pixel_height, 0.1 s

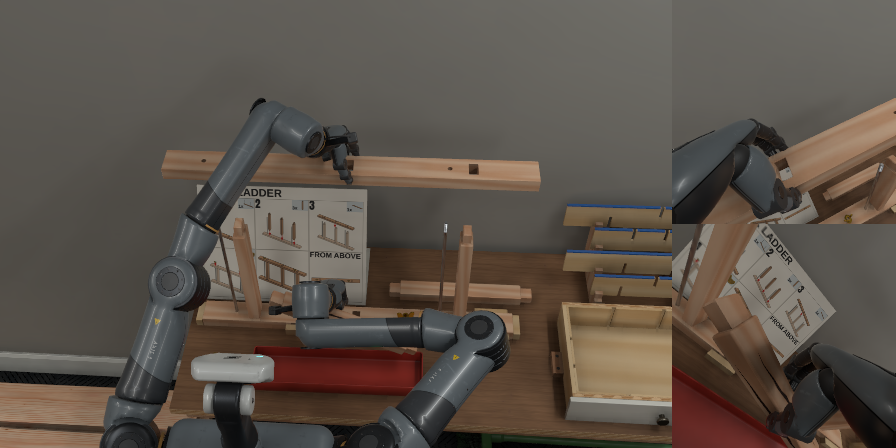R -81 1513 1127, 17 99 -2, 16 -1 99, 38, tips 17 17 124, 26 72 124, 6 72 125, -14 43 56. L -29 1160 1233, 31 95 -3, -9 0 -100, 51, tips 17 -18 123, 27 -86 124, 6 -86 124, -14 -43 56. Base. Camera 1692, -3 73 68, 100 5 0

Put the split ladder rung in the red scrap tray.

R328332137497495483485t503533490i499484495m500484495r500500500 L347166534500500500486t504469491i500516498m499517496r500500500 B500500500
